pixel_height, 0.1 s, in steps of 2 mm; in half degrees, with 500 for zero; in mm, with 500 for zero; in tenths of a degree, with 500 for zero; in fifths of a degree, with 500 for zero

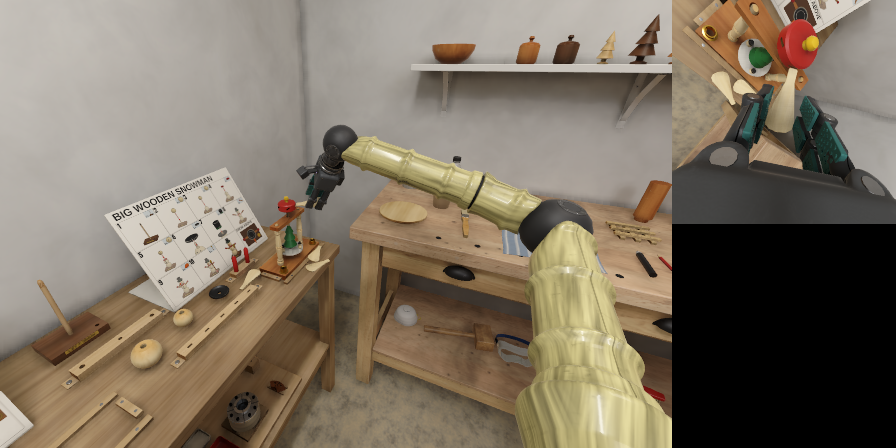R -64 363 836, -33 82 46, -3 -50 86, 38. Base. Head -31 28. Camera 1415, 0 48 88, 100 0 0

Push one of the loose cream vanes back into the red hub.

R312197526500500500490 B500500500 E500500
